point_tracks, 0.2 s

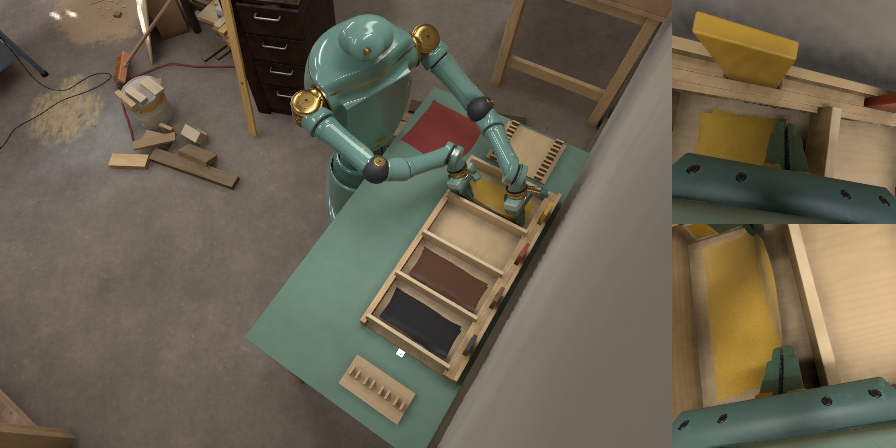R 494 -105 1760, 47 63 62, -57 75 -33, 2. L 658 -15 1696, 34 71 62, -62 66 -42, 2. Base. Camera 2396, -9 -45 -89
0: (458.5, 171.8, 1.686)
1: (470.2, 192.2, 1.763)
2: (467.3, 196.6, 1.756)
10: (516.6, 193.5, 1.621)
11: (518.7, 220.8, 1.691)
12: (521.6, 216.6, 1.700)
base: (0.000, 0.000, 0.000)

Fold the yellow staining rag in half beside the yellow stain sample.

0: (458.7, 171.9, 1.685)
1: (471.3, 190.8, 1.765)
2: (466.5, 198.2, 1.753)
10: (516.6, 193.4, 1.622)
11: (518.0, 221.6, 1.690)
12: (522.2, 215.7, 1.703)
